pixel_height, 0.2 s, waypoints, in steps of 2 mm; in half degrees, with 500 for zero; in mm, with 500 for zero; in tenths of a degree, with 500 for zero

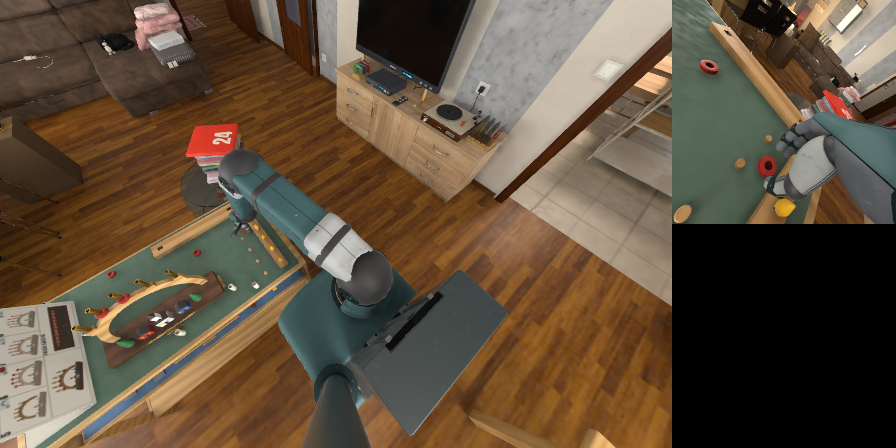R -424 897 498, 1 100 -1, -78 1 62, 39, tips 15 20 124, 24 74 125, 7 74 126. Base. Camera 1711, 0 87 50, 100 0 0

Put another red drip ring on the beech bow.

R243227395500500500501t500500500i500500500m500500500 B500500500
